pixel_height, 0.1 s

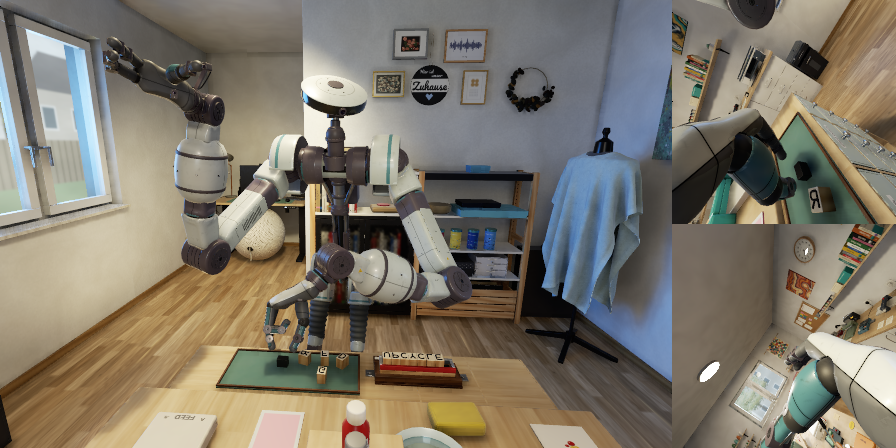R -353 -165 724, 47 -16 -87, -88 -12 -46, 119, tips 21 -14 152, 30 130 154, 6 130 155. L -133 496 781, -9 88 -46, 99 5 -10, 19, tips 21 -31 153, 23 -86 155, 9 -54 93. Base. Camera 546, 0 22 97, 100 -1 0

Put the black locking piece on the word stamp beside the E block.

R156058710t500500500i500500500m500500500 L282347037501500501501t500500500i500501500m500500500 B500500500
